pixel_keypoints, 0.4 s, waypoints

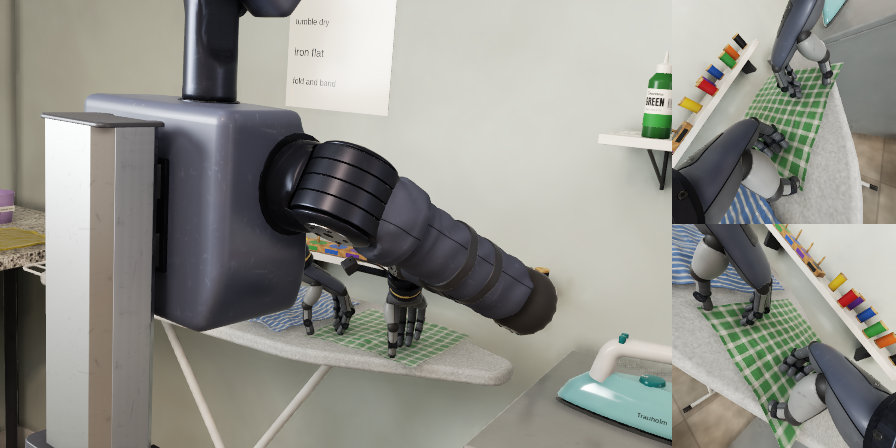R 109 230 1521, -7 98 20, 13 -19 97, 45, tips 15 17 124, 21 77 126, 4 77 125, -12 76 122, -28 78 109. L -21 208 1593, -6 98 19, -96 -1 -27, 45, tips 15 -17 124, 21 -76 125, 4 -77 125, -12 -77 122, -28 -80 109. Base. Camera 1403, 7 -98 -19

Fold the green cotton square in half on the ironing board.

R561591501555688507556676494t501513499i500492499m500495499r500494500l500494500 L492570501477656502500656499t501488498i500506499m500503499r500507500l500507500 B500500500
